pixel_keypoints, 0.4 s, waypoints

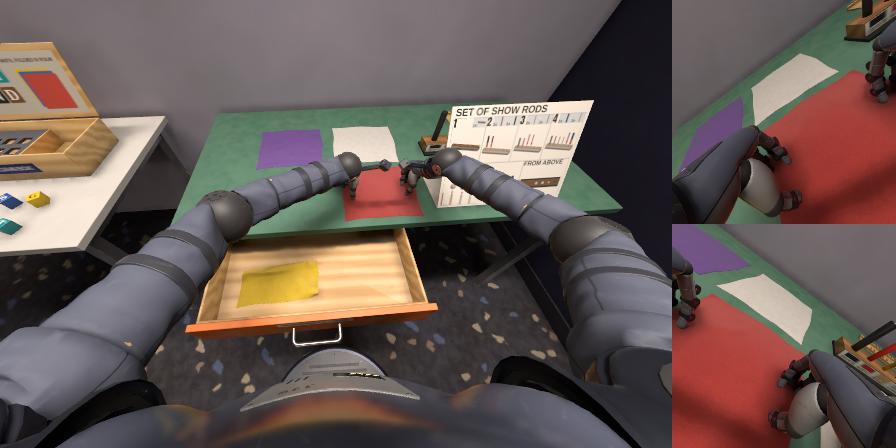R 245 -133 793, -9 57 82, -7 -82 57, 37, tips 15 20 124, 21 65 125, 4 78 125, -12 64 122, -27 65 109. L 56 -122 784, 10 56 82, 7 82 -57, 43, tips 15 -14 125, 21 -63 126, 4 -81 126, -13 -66 122, -28 -65 109. Base. Head -3 54. Camera 1381, 0 -58 -81

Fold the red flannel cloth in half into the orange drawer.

R581403504569449510567438496t500508500i500492500m500500500r500490500l500492500 L513408505515455512514441496t500492500i500510500m500501500r500508500l500508500 B500500500
